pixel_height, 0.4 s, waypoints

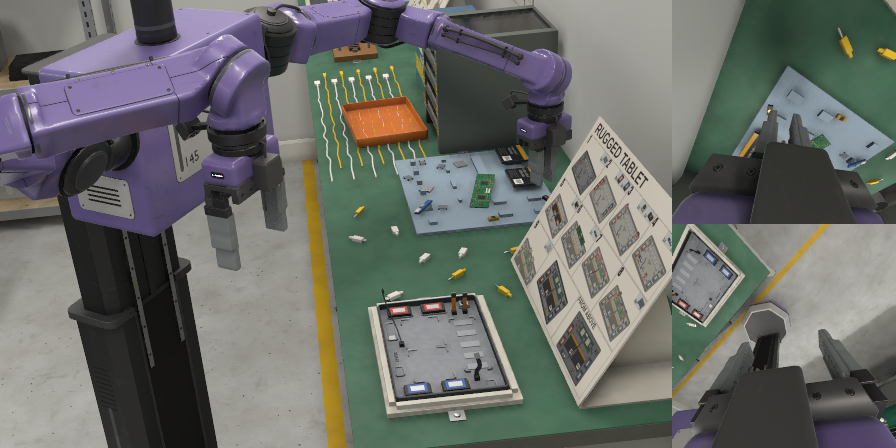R -147 549 1023, 0 100 0, -49 0 -87, 94. L 338 809 1680, -1 100 -1, -89 -1 -45, 20. Base. Camera 882, -4 46 88, 100 8 0

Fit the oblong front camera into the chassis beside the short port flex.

R252238333500500500500 L551178058501498499500 B500500500
